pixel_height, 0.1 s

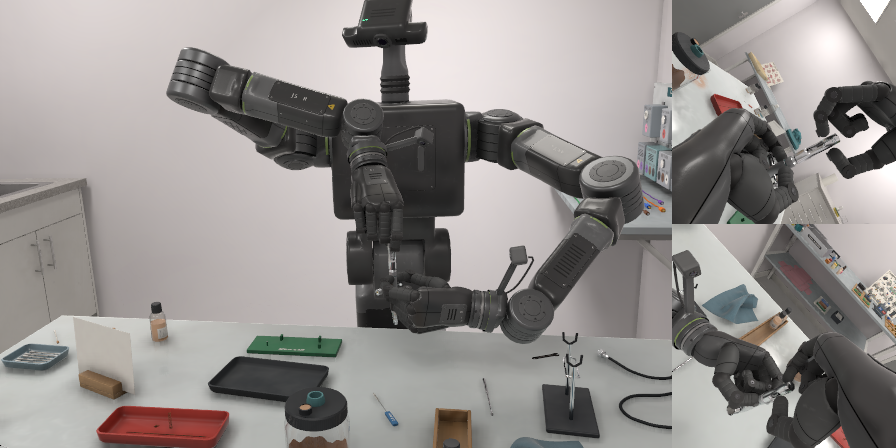R 74 280 930, 4 100 -4, 11 -5 -99, 9, tips 18 29 107, 18 61 108, 6 45 64, -10 42 57, -22 42 52. L 70 325 939, -70 -21 68, 70 -2 72, 0, tips 18 -36 106, 19 -55 108, 7 -45 62, -11 -43 55, -23 -42 51. Base. Camera 502, -1 24 97, 100 4 0

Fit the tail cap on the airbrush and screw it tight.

R390251222498453498499t500502500i499502500m500498507r500498506l500499503 L386276177500500500500t502481489i505520483m500500499r500500500l501500499
